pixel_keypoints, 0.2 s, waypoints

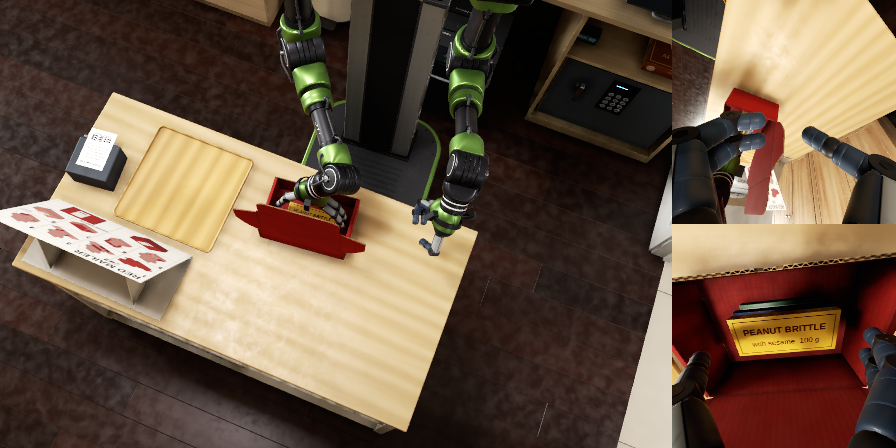R -66 -30 1802, -4 42 91, 96 27 -8, 126, tips 0 -88 137, 12 87 138, -12 87 138. L 202 21 1638, -40 33 85, 10 94 -32, 35, tips 0 26 130, 12 -25 130, -12 -25 130. Base. Camera 2548, 1 -32 -95

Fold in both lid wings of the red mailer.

R476438484448462483502485483t500500500i500500500m500500500 L608486500583530499580494501t500501499i500500500m500500500 B500500500
